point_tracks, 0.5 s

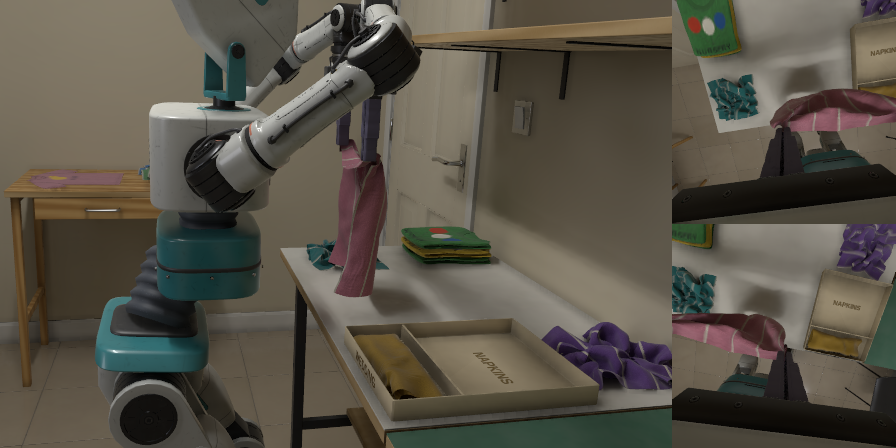R 63 -133 1310, -5 97 23, 29 24 -93, 2. L 14 -187 1516, -5 97 23, 22 24 -95, 2. Base. Camera 513, 5 -97 -23
0: (371.5, 90.2, 1.282)
1: (365.8, 152.8, 1.321)
2: (369.7, 154.5, 1.300)
10: (344.0, 83.7, 1.488)
11: (342.6, 139.3, 1.506)
12: (340.3, 138.1, 1.526)
base: (0.000, 0.000, 0.000)

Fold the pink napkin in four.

0: (371.4, 82.8, 1.277)
1: (365.8, 146.0, 1.314)
2: (369.4, 147.4, 1.296)
10: (344.1, 77.7, 1.483)
11: (342.5, 133.5, 1.501)
12: (340.4, 132.5, 1.520)
